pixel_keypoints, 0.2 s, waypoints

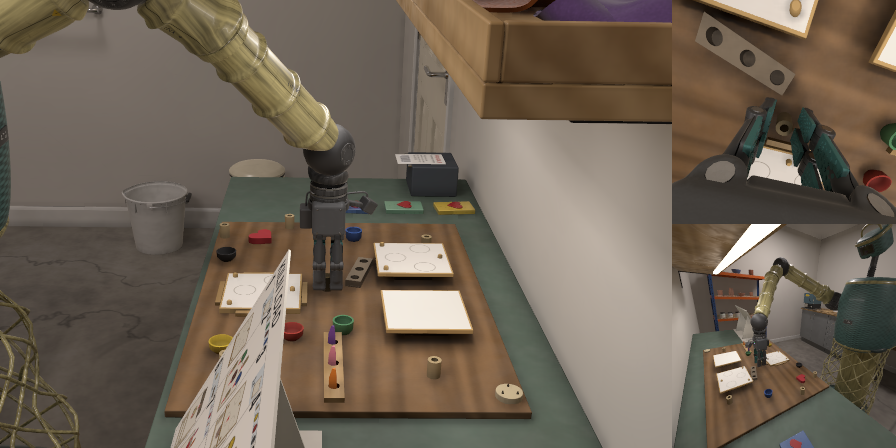R -15 89 1417, -2 92 38, 2 38 -92, 32. Base. Camera 660, 2 -93 -38

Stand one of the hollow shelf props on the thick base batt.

R492480500491567493491580506 B500500500
